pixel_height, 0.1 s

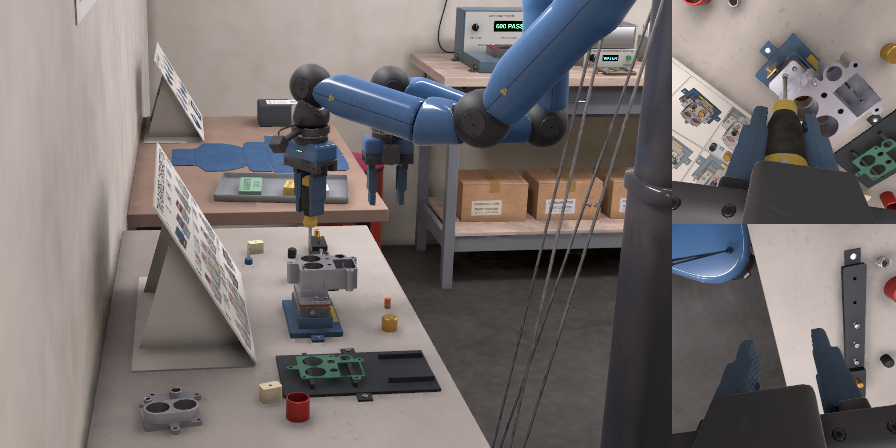R 111 569 2014, 0 100 0, -99 0 -14, 46. L -36 545 1860, 1 100 -1, 66 -1 -76, 28. Base. Camera 746, 1 30 96, 100 -2 0

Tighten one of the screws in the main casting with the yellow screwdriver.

R385197177500500500500 L309206200501554500472 B500500500
